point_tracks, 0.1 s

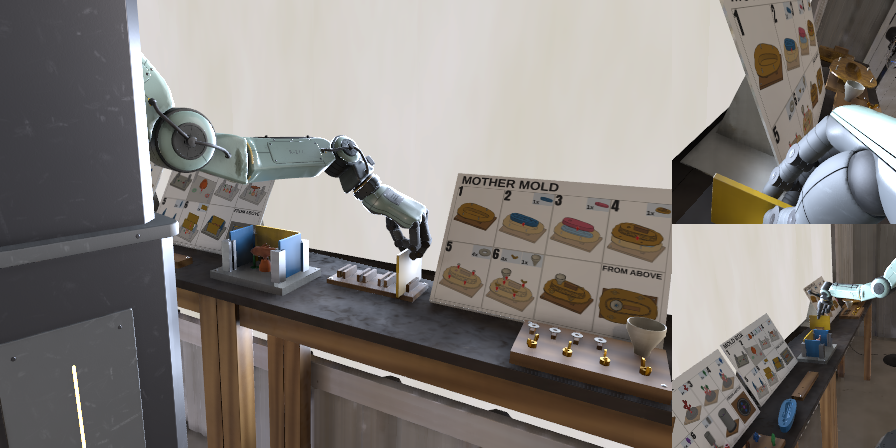R 166 56 1049, 19 85 49, 86 9 -50, 4, tips 20 43 149, 31 65 151, 8 65 150, -13 48 80. Base. Camera 402, 1 -97 -23
0: (403.1, 201.1, 0.991)
1: (404.8, 247.5, 1.055)
2: (414.7, 248.8, 1.044)
3: (0.020, 0.043, 0.149)
4: (0.031, 0.065, 0.151)
5: (0.008, 0.065, 0.150)
6: (-0.013, 0.048, 0.080)
base: (0.000, 0.000, 0.000)

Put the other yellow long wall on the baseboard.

0: (402.9, 201.0, 0.991)
1: (405.3, 247.5, 1.054)
2: (413.8, 248.6, 1.044)
3: (0.020, 0.050, 0.146)
4: (0.030, 0.061, 0.148)
5: (0.008, 0.063, 0.148)
6: (-0.013, 0.048, 0.078)
